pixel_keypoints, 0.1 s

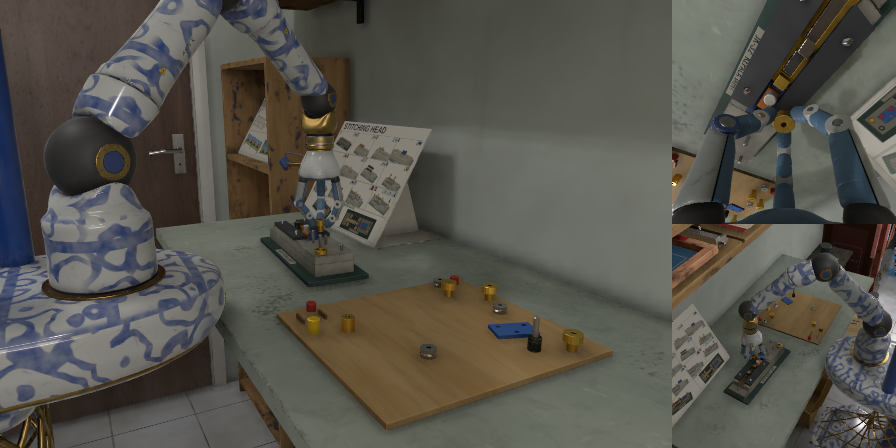R -34 -9 1146, 0 97 23, 88 -11 47, 19, tips 0 -17 146, 16 8 146, -15 9 147. Base. Camera 351, -1 -97 -24

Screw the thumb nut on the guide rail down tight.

R483409500478492508489492492t500515493i481490489m519489489 B500500500
